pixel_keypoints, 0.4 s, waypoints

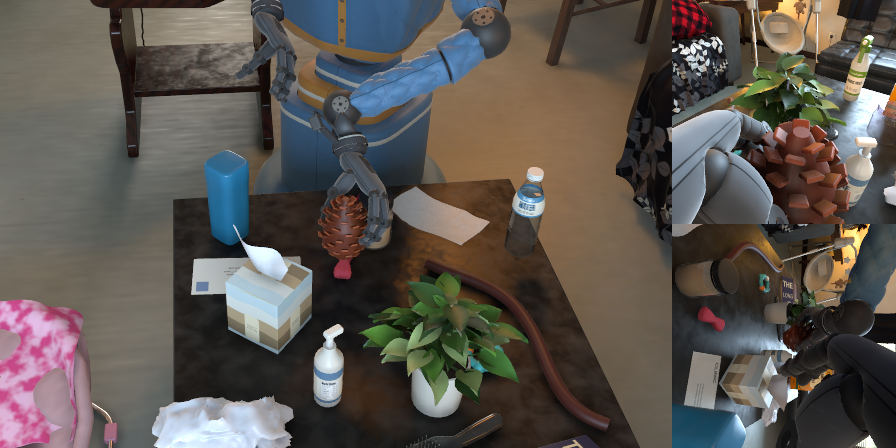R -150 -282 1777, -47 88 6, 75 44 -49, 96, tips 17 -13 121, 29 103 125, 6 107 125, -18 107 121. L 19 7 1570, -38 92 8, -84 -38 39, 70, tips 17 -3 124, 27 -89 125, 6 -91 125, -16 -84 121. Camera 1692, 3 -77 -64

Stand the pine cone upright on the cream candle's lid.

R433190519385251521422283519t500500500i500503499m500500500r500499500 L534367526499452525537469537t501491501i500504500m500503500r500500500
